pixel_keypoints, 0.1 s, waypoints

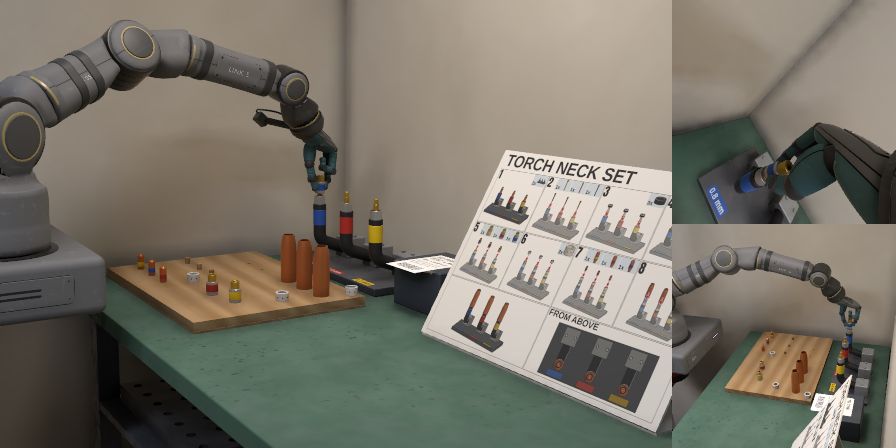R -29 -76 1702, -1 98 18, 66 -13 74, 7, tips 13 25 104, 13 51 105, 6 38 53. Base. Camera 396, 1 -98 -18

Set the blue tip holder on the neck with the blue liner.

R484344500480439501488438498t501500499i500500499m500500501 B500500500
